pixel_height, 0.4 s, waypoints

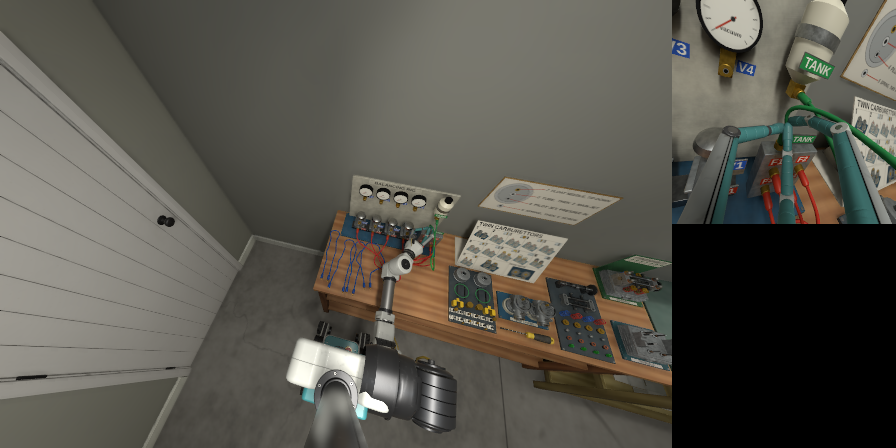R 472 1004 566, 64 18 74, 73 15 -67, 6, tips 0 -3 199, 16 4 200, 8 2 194. Base. Camera 1183, 0 86 51, 100 0 0

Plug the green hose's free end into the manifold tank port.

R427228179498500500494t500496500i492500498m485503505 B500500500
